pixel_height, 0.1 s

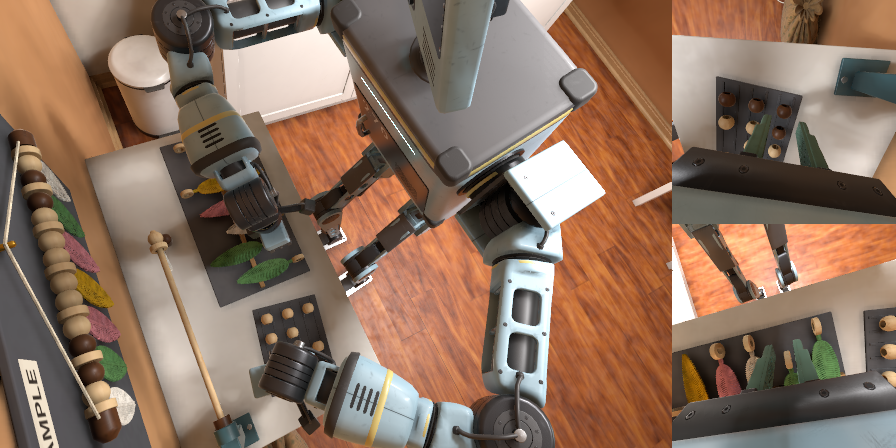R 41 856 311, 30 95 11, 40 -2 -92, 26. L 55 858 20, 1 100 0, -96 1 -28, 36. Base. Camera 919, 17 92 36, 98 -19 0

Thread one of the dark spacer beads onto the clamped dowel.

R280231064500500500500 L282378052500500500500
